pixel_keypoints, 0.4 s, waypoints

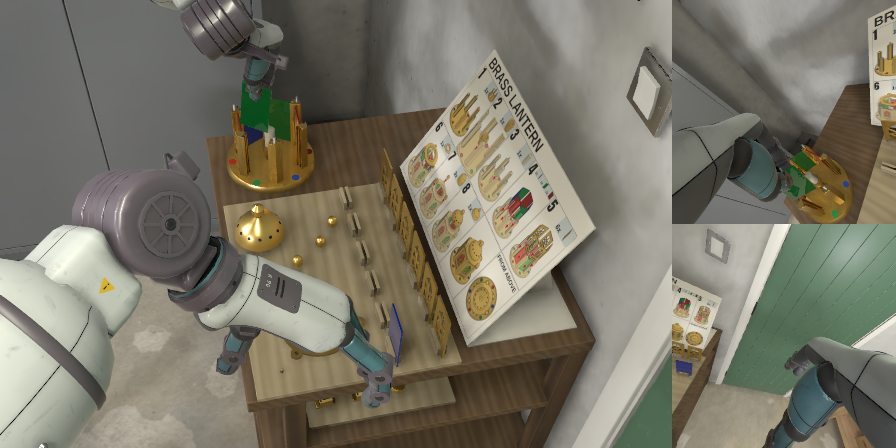R -35 142 779, -2 66 75, 99 11 -7, 119, tips 21 -14 152, 30 130 154, 6 130 155. L -133 -235 1369, -10 58 81, -32 75 -58, 0, tips 21 -48 153, 29 -65 155, 6 -66 154. Base. Camera 1109, 2 -66 -75

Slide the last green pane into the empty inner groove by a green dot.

R462607500t500500500m500500500 L425222506422308506425296506t503479492i499515494m500507497 B500500500
